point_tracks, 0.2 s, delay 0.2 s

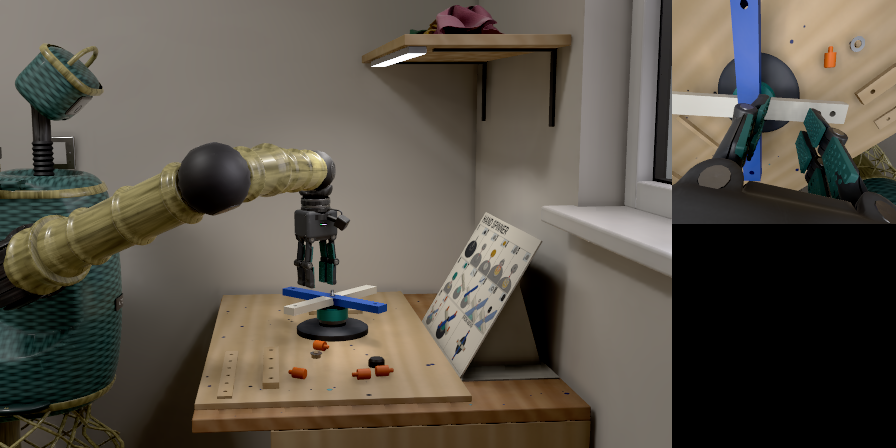R -42 114 1868, 1 99 14, -81 9 -58, 43. Camera 519, -1 -99 -14
0: (314.9, 220.9, 1.850)
1: (327.7, 273.8, 1.886)
2: (303.7, 277.6, 1.849)

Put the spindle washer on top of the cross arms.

0: (314.5, 236.5, 1.764)
1: (329.4, 292.6, 1.790)
2: (301.4, 295.0, 1.772)
